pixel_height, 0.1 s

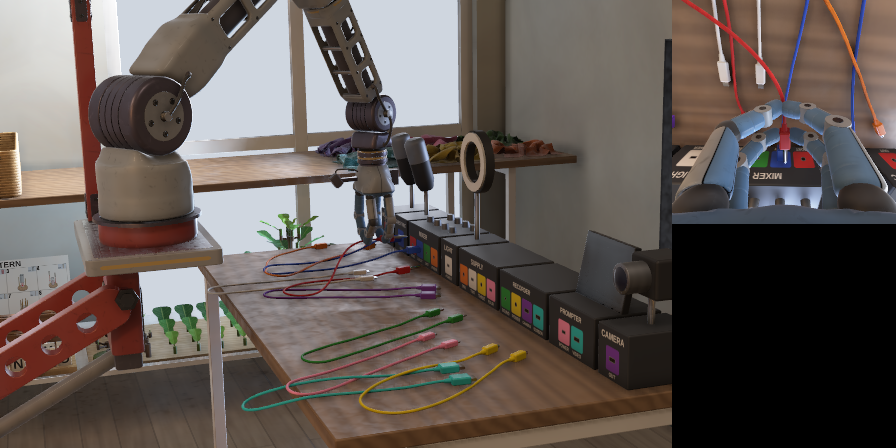R 64 462 2129, 1 100 0, -33 0 95, 0, tips 19 -7 145, 18 4 142, -18 12 145, -18 -11 145. Base. Camera 527, -1 20 98, 100 3 0

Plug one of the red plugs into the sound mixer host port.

R369239054501506501500t499532477i500459466m500451460r500548459 B500500500
